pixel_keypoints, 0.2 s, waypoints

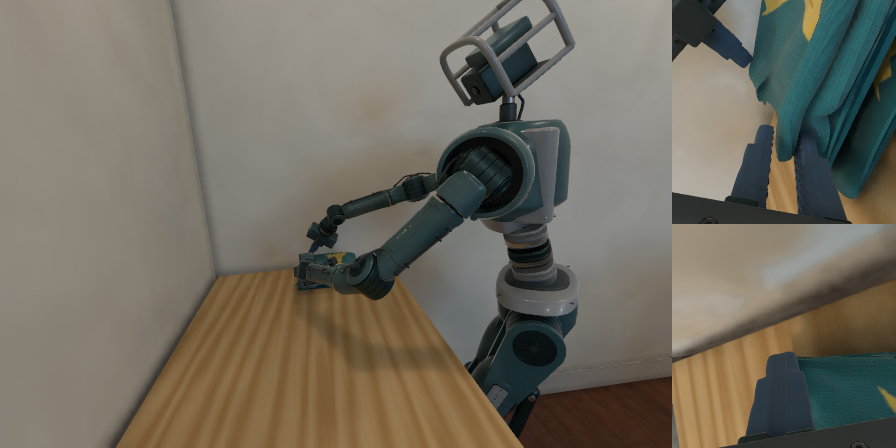R -96 108 1406, -46 67 58, 88 45 17, 0. L -103 160 1242, -11 10 99, 12 99 -9, 18. Base. Camera 510, -7 -97 -23

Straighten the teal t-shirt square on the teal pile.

R488509499 L471567496471573496470557496 B500500500
